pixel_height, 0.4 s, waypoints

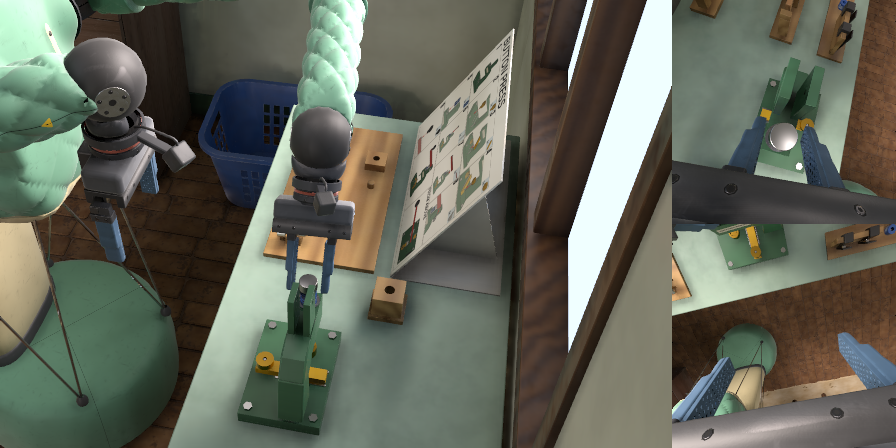R -233 751 731, 0 100 0, -19 0 -98, 110. L -15 929 779, -7 82 -56, -99 -1 11, 38. Base. Camera 1122, 2 72 69, 100 -3 0

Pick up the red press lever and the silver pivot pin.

R148215348500500500444 L309254205498501500500 B500500500
